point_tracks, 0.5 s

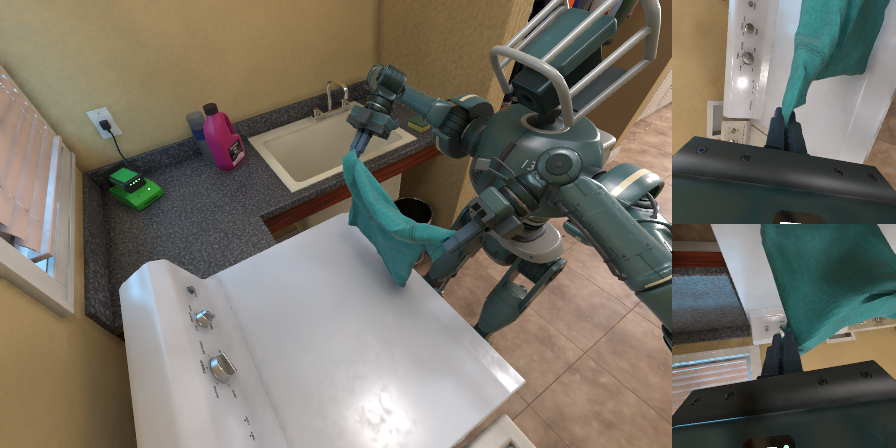R 45 -175 802, -45 89 12, 75 44 -50, 3. L 217 42 581, -67 63 39, 65 25 72, 3. Base. Camera 1686, -8 -70 -71
0: (373.7, 112.6, 0.788)
1: (348.8, 154.0, 0.807)
2: (355.8, 157.1, 0.796)
10: (507.9, 203.4, 0.534)
11: (453.2, 246.3, 0.589)
12: (448.5, 243.9, 0.572)
base: (0.000, 0.000, 0.000)

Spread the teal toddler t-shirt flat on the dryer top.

0: (364.4, 132.4, 0.813)
1: (340.1, 172.0, 0.833)
2: (347.4, 175.4, 0.821)
10: (488.5, 228.6, 0.558)
11: (437.9, 267.6, 0.614)
12: (432.5, 265.7, 0.595)
